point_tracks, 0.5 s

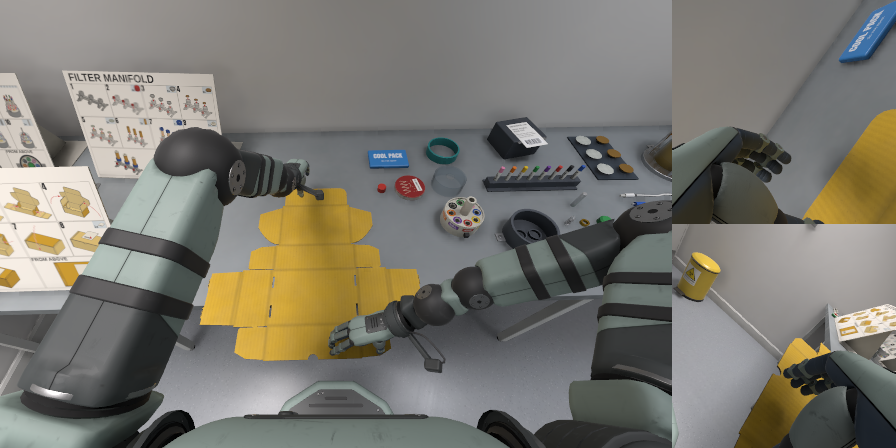R 43 261 591, -19 69 69, -98 -10 -17, 81, tips 12 -11 103, 18 89 104, 3 89 105, -11 90 102. L -92 -116 806, 3 37 93, -12 93 -36, 57, tips 13 -5 105, 18 -74 105, 4 -74 105, -10 -75 102. Base. Head 0 55. Camera 1467, 0 -57 -82
0: (371.9, 322.8, 0.507)
1: (378.8, 349.5, 0.599)
2: (331.8, 348.2, 0.582)
3: (0.012, -0.011, 0.103)
4: (0.018, 0.089, 0.104)
5: (0.003, 0.089, 0.105)
6: (-0.011, 0.090, 0.102)
10: (295.7, 157.5, 0.694)
11: (300.1, 194.2, 0.792)
12: (304.5, 170.5, 0.820)
13: (0.013, -0.005, 0.105)
14: (0.018, -0.074, 0.105)
15: (0.004, -0.074, 0.105)
16: (-0.010, -0.075, 0.102)
base: (0.000, 0.000, 0.000)
head: (0.000, 0.960)

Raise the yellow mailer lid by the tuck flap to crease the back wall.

0: (370.7, 324.4, 0.506)
1: (377.6, 350.8, 0.598)
2: (330.5, 349.9, 0.581)
4: (0.018, 0.088, 0.104)
6: (-0.010, 0.090, 0.102)
10: (296.8, 156.9, 0.694)
11: (301.0, 193.3, 0.793)
12: (305.2, 169.5, 0.820)
14: (0.018, -0.074, 0.106)
15: (0.003, -0.074, 0.105)
16: (-0.010, -0.074, 0.102)
head: (0.000, 0.958)
